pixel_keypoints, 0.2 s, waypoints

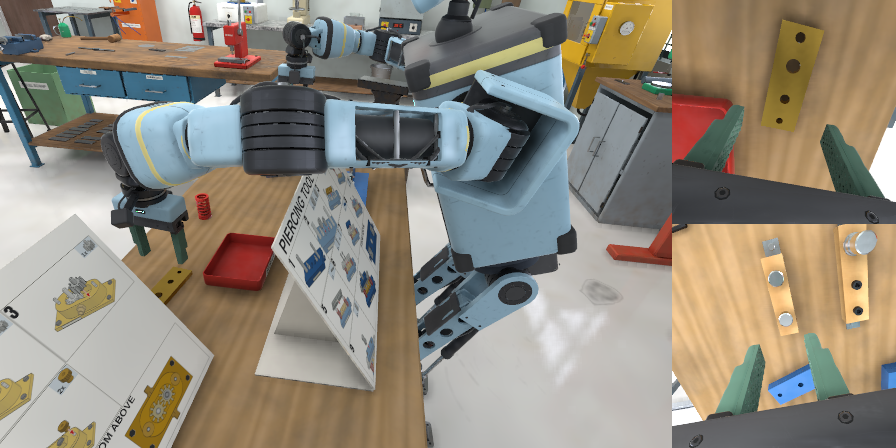R -129 -396 1233, -5 83 56, 99 11 -7, 37. L -328 54 705, -5 83 56, -97 -17 17, 70. Base. Camera 1380, 5 -83 -56

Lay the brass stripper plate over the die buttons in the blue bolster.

R460264500 L311491513306561512347575512 B500500500
